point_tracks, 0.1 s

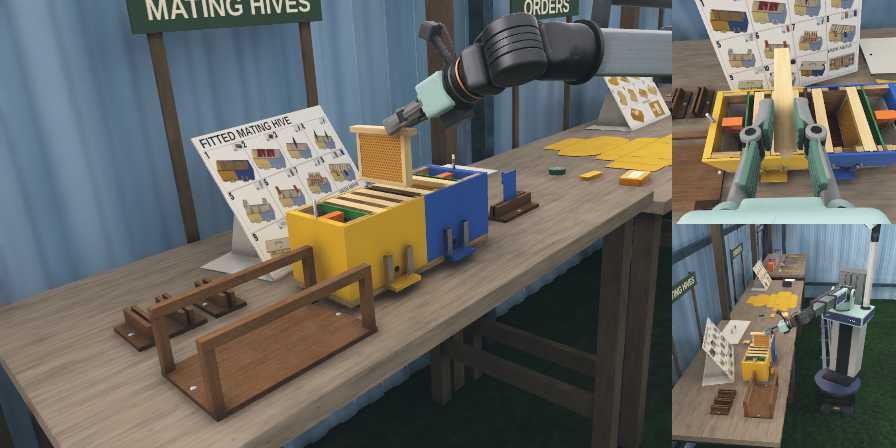R 101 -161 884, -55 25 80, 75 -27 60, 19. Camera 408, -10 -95 -31
0: (452.2, 88.4, 0.788)
1: (389.9, 124.1, 0.873)
2: (406.6, 120.2, 0.896)

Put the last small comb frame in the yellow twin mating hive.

0: (470.0, 88.3, 0.842)
1: (413.6, 121.0, 0.932)
2: (421.5, 119.1, 0.944)
